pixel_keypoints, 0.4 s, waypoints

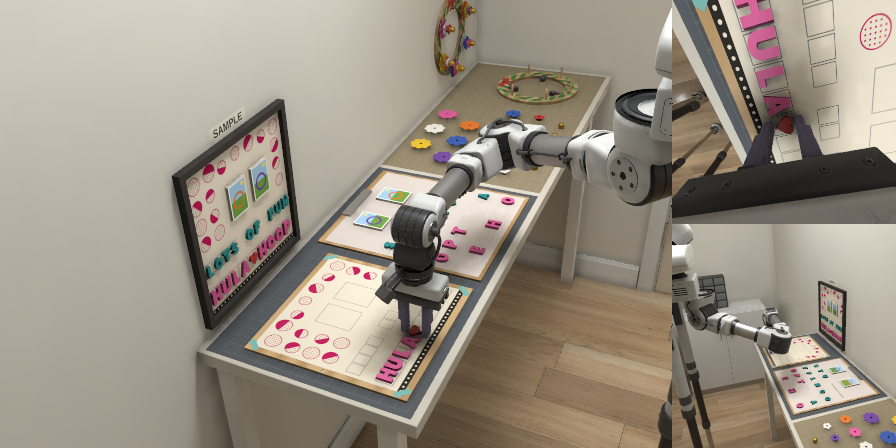R 148 191 1376, 7 83 55, -88 -21 43, 31. Base. Camera 929, -7 -84 -54

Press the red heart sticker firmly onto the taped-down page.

R577572498591655498566644498 B500500500
